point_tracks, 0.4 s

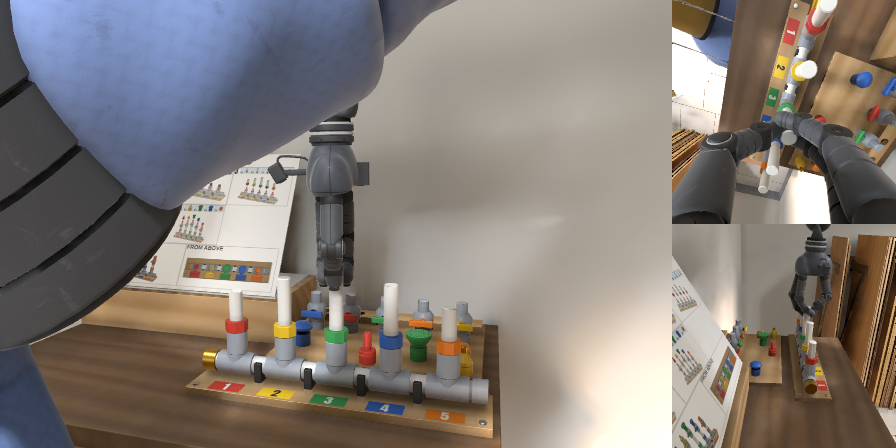R -2 69 717, 2 99 14, 5 -14 99, 0, tips 0 -13 174, 15 -3 173, -15 16 177. Camera 1168, -1 -99 -14
0: (331.7, 186.0, 0.701)
1: (333.3, 274.6, 0.707)
2: (334.0, 271.2, 0.727)
3: (0.000, -0.013, 0.174)
4: (0.015, -0.003, 0.173)
5: (-0.015, 0.016, 0.177)

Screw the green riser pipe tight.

0: (333.7, 183.0, 0.704)
1: (334.3, 271.6, 0.709)
2: (335.3, 267.5, 0.733)
3: (0.000, -0.017, 0.174)
4: (0.015, 0.002, 0.173)
5: (-0.015, 0.021, 0.178)
